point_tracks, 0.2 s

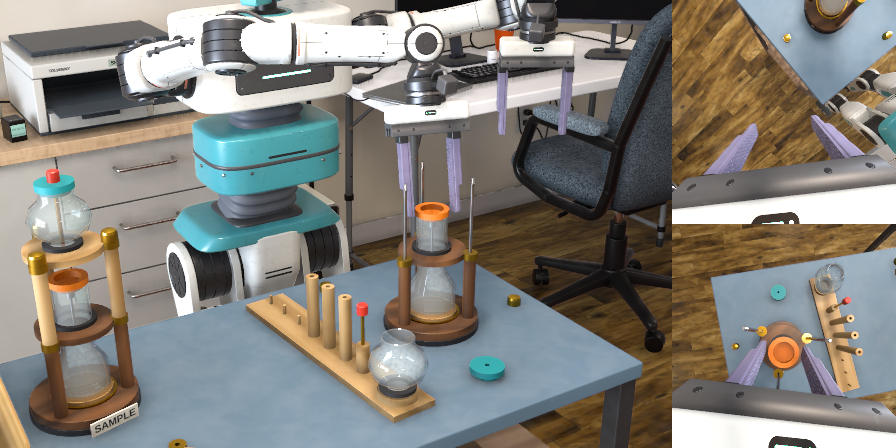R 156 -28 1526, 8 99 15, -98 10 -17, 65. L 366 -181 1763, 2 92 39, -100 -1 8, 100. Base. Camera 779, -2 -92 -39
0: (426.7, 131.2, 1.508)
1: (456.6, 203.0, 1.533)
2: (405.9, 208.2, 1.519)
10: (534.8, 62.7, 1.716)
11: (498.7, 126.2, 1.768)
12: (563.6, 126.1, 1.759)
base: (0.000, 0.000, 0.000)

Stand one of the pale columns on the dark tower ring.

0: (426.8, 122.8, 1.502)
1: (456.8, 195.0, 1.527)
2: (405.9, 200.1, 1.513)
10: (534.8, 62.5, 1.717)
11: (498.7, 126.0, 1.768)
12: (563.6, 126.0, 1.759)
